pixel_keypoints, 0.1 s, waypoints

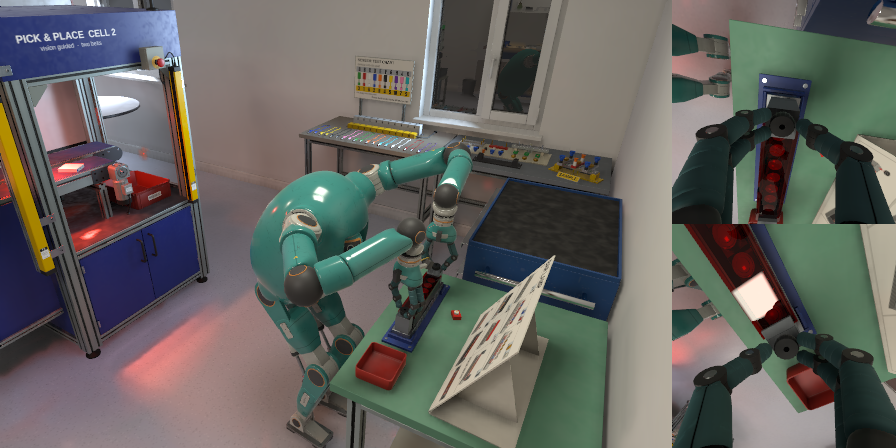R 186 227 1236, 0 89 46, 56 38 -73, 27, tips 0 -22 145, 12 22 146, -12 22 147. L 319 126 1437, -1 89 46, 91 20 -37, 27, tips 0 22 145, 12 -22 147, -12 -22 147. Base. Camera 874, 1 -89 -46

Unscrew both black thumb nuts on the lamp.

R570567501567613506568631495t500499501i500501501m500501500 L604508500605565490594551509t500501500i500500500m500499500 B500500500
